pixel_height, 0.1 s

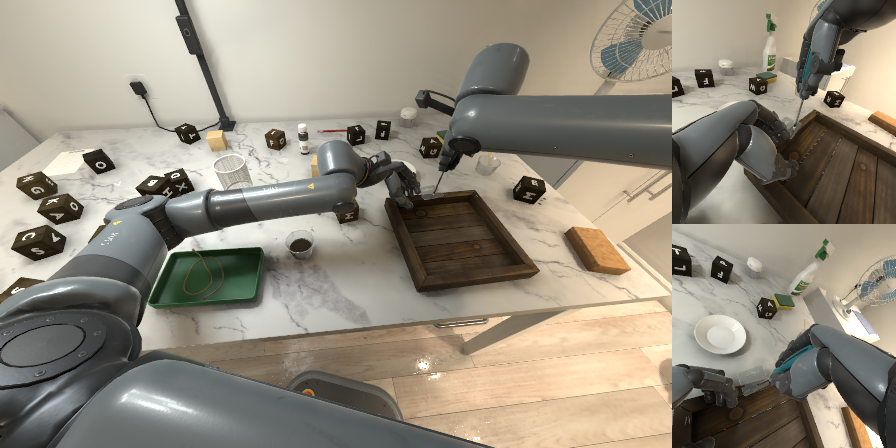R 262 306 447, -2 100 -1, 59 2 81, 2, tips 24 35 122, 25 61 126, 6 46 120, -14 43 56. L 184 376 408, 66 69 -29, -43 3 -90, 34, tips 17 -22 124, 26 -72 125, 6 -72 124, -15 -72 121. Base. Head 13 50. Camera 441, 0 76 65, 100 0 0

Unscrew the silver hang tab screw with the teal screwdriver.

R446162133500555498499t499514495i498484494m500501501r500500500 L408199054497500501501t500501500i500500500r500496501 B500500500
